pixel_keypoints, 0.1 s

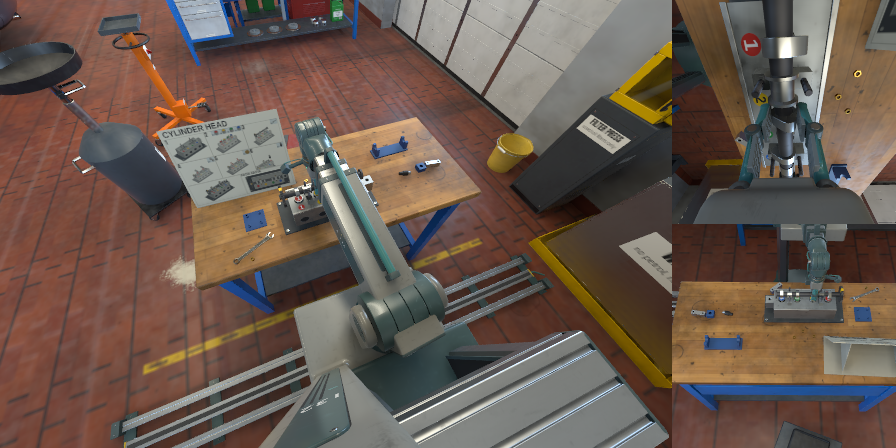R -71 -138 818, 0 50 87, -35 -81 47, 31. Base. Head -20 60. Camera 777, 0 -50 -87

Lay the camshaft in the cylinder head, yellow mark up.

R477407500482449504479437497
